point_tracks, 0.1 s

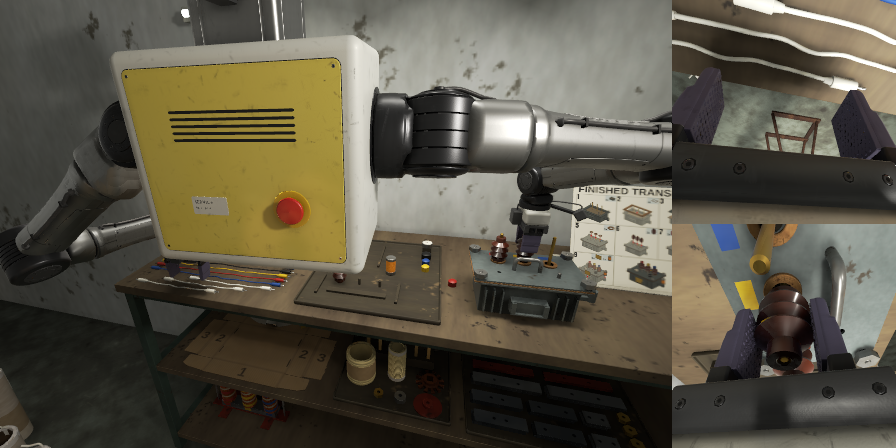R 501 52 887, 4 92 38, -23 38 -90, 42. L -444 147 1022, 4 92 38, 97 5 -22, 94. Base. Camera 573, -4 -92 -38
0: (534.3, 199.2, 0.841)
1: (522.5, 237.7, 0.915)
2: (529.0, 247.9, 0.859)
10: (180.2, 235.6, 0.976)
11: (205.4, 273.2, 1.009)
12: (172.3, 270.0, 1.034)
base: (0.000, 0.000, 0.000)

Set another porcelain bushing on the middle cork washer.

0: (533.7, 202.3, 0.844)
1: (522.4, 241.1, 0.913)
2: (527.8, 249.8, 0.866)
10: (180.3, 235.6, 0.976)
11: (205.5, 273.2, 1.009)
12: (172.4, 270.0, 1.034)
